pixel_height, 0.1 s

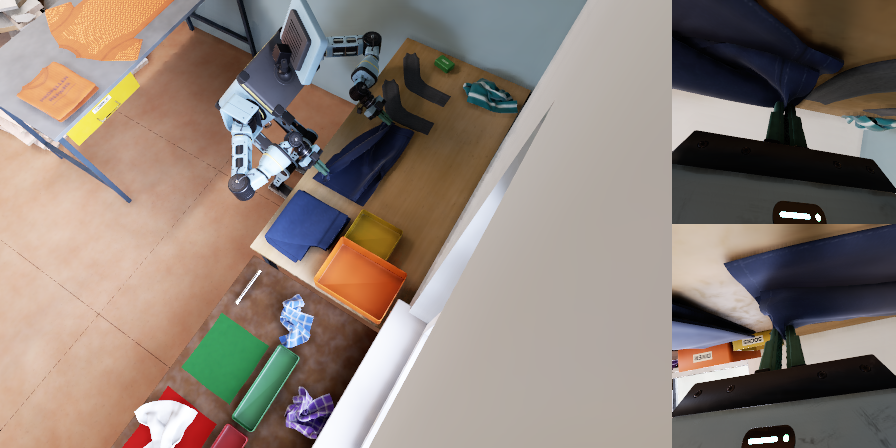R -98 1653 966, 66 62 -42, 54 -1 84, 8. L 210 1659 1245, 72 54 -44, 53 -1 85, 3. Base. Camera 1725, -3 92 39, 100 3 0

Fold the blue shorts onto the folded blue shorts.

R326169096497500496496 L391119085500500500502
